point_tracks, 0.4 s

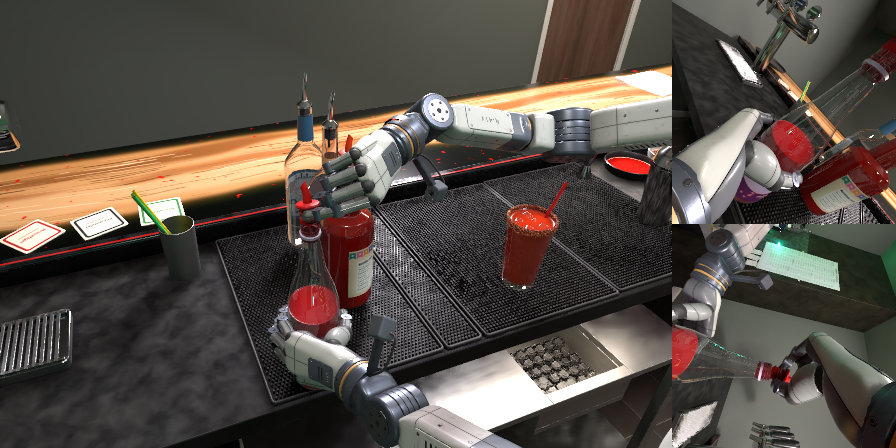R -31 -19 681, -91 40 7, 9 38 -92, 6, tips 18 32 124, 16 60 125, 6 45 62, -10 43 56, -22 41 51. L -31 138 789, 1 -35 94, 100 1 -1, 68, tips 15 -7 124, 21 -91 126, 4 -90 126, -13 -92 122, -28 -90 109. Camera 682, 0 -83 -56
0: (396.2, 170.2, 0.672)
1: (310.2, 204.9, 0.693)
2: (311.2, 212.0, 0.669)
3: (0.018, 0.032, 0.124)
4: (0.016, 0.060, 0.125)
5: (0.006, 0.045, 0.062)
6: (-0.010, 0.043, 0.056)
7: (-0.022, 0.041, 0.051)
10: (309.7, 363.2, 0.677)
11: (343.8, 315.3, 0.789)
12: (284.8, 314.8, 0.789)
13: (0.015, -0.007, 0.124)
14: (0.021, -0.091, 0.126)
15: (0.004, -0.090, 0.126)
16: (-0.013, -0.092, 0.122)
17: (-0.028, -0.090, 0.109)

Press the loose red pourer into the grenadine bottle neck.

0: (396.1, 170.2, 0.672)
1: (310.1, 205.8, 0.689)
2: (310.9, 211.0, 0.670)
3: (0.018, 0.038, 0.122)
4: (0.017, 0.054, 0.123)
5: (0.006, 0.045, 0.063)
6: (-0.010, 0.044, 0.056)
7: (-0.021, 0.041, 0.052)
10: (309.9, 363.3, 0.677)
11: (338.9, 315.3, 0.789)
12: (290.0, 314.9, 0.789)
13: (0.014, -0.023, 0.123)
14: (0.020, -0.089, 0.126)
15: (0.005, -0.080, 0.125)
16: (-0.012, -0.086, 0.123)
17: (-0.028, -0.089, 0.109)
